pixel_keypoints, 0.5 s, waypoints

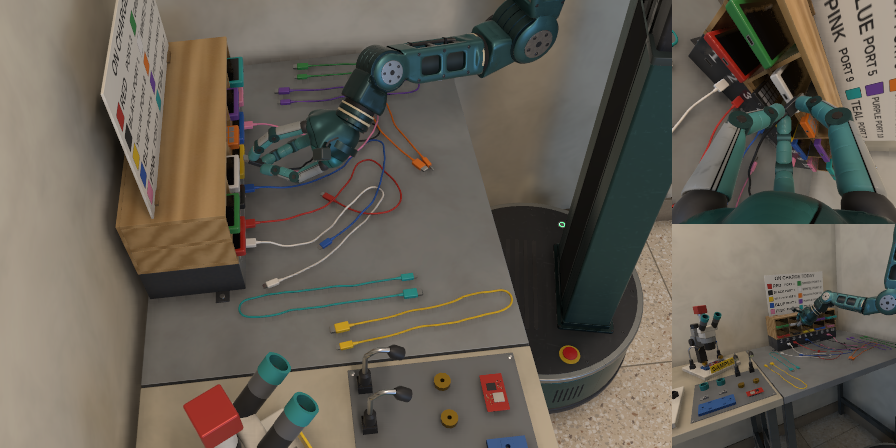R -113 -102 1227, -89 33 31, -29 -94 17, 13, tips 0 -8 153, 22 12 157, -9 5 155. Base. Camera 1058, -6 -62 -78

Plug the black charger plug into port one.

R482377492420426492416410491t500508496i496497499m507496496 B500500500
